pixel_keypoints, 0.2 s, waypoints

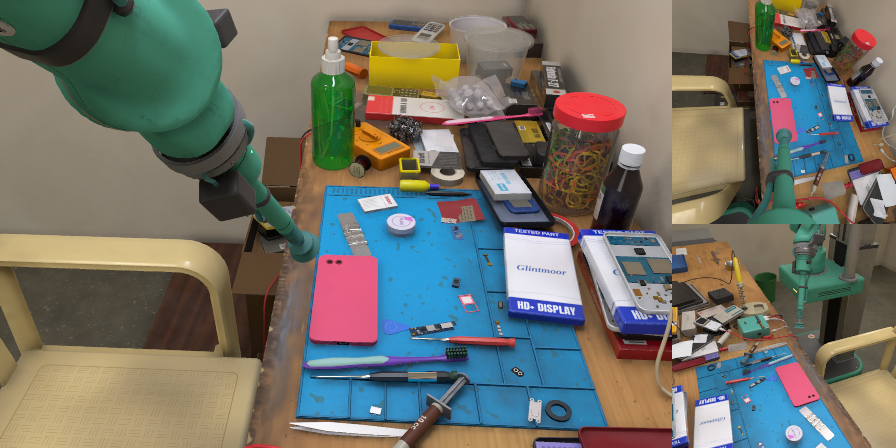R -32 24 654, 29 41 87, 95 -21 -22, 40. Camera 1297, 0 -82 -57

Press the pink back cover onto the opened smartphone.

done
